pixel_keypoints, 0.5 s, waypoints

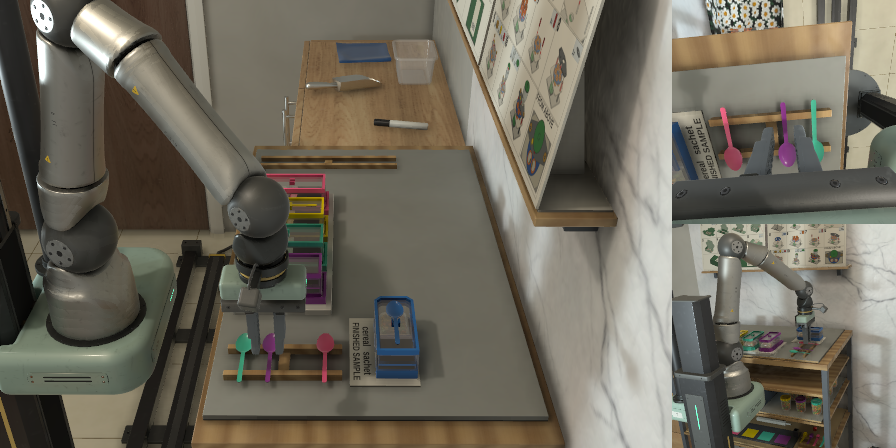R -96 167 1104, 0 85 53, -100 0 1, 22. Base. Camera 799, 0 -85 -53

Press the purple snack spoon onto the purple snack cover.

R428600513447697515418697515
